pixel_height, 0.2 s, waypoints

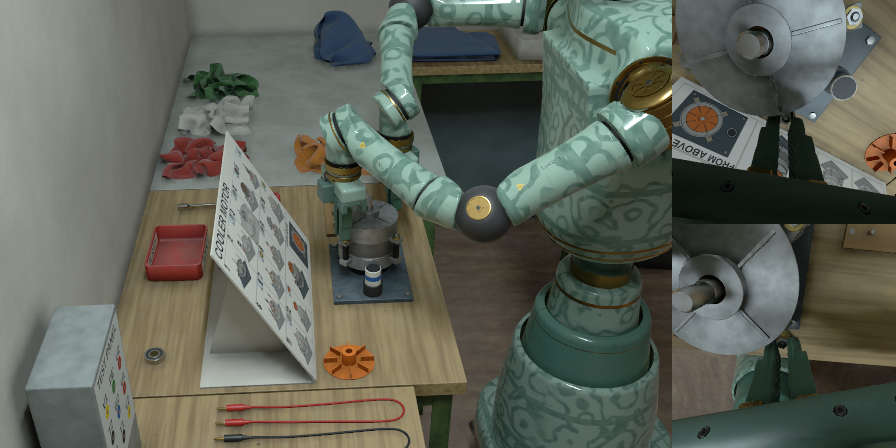R 109 828 1395, 1 100 -1, -37 1 93, 9. L 6 826 1288, -1 100 0, 36 1 -93, 10. Base. Camera 946, 0 53 85, 100 1 0

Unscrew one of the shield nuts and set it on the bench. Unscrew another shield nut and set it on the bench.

R392201119500465500498 L342231119500464500497 B499500499
